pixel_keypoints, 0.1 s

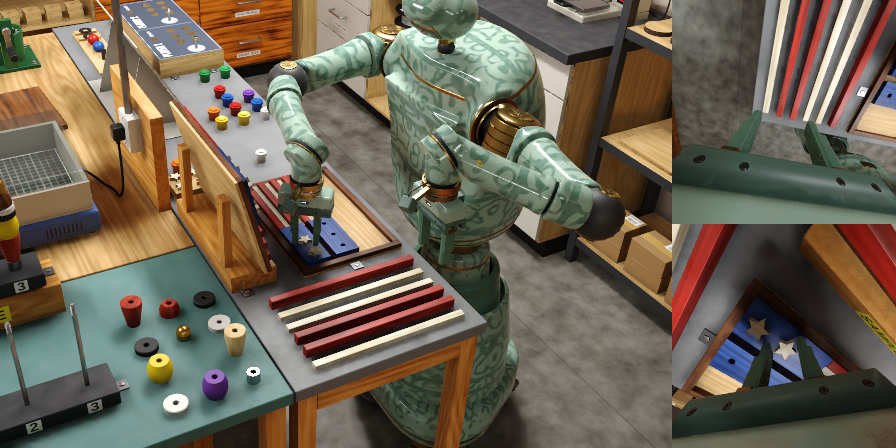R -64 30 1809, -3 82 57, -99 -11 10, 33. L 183 44 1587, -2 82 57, -47 -52 72, 60. Base. Camera 1101, 3 -82 -57

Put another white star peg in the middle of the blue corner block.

R469449500482523500455518500 L602453500 B500500500
